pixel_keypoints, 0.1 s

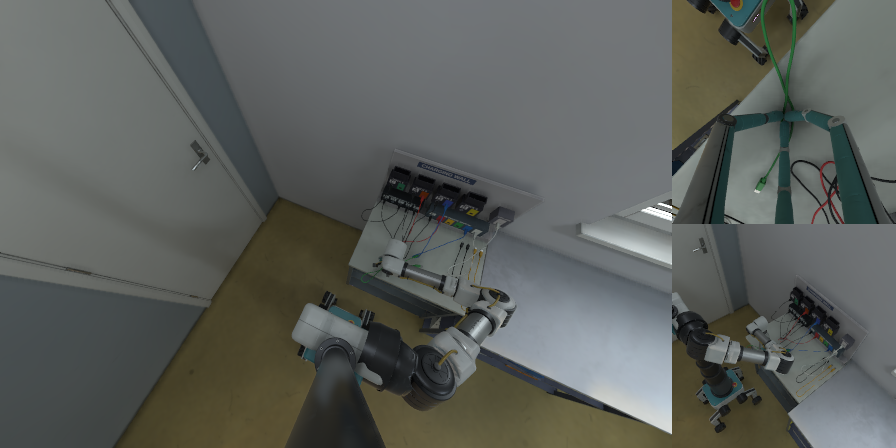R 267 233 1182, 8 43 90, 15 -90 42, 5, tips 0 -8 199, 6 4 199, -9 6 200. Base. Camera 1943, -1 -42 -91

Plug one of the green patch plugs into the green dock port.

R549553506546568502547557508t500499500i509504504m504496499 B500500500
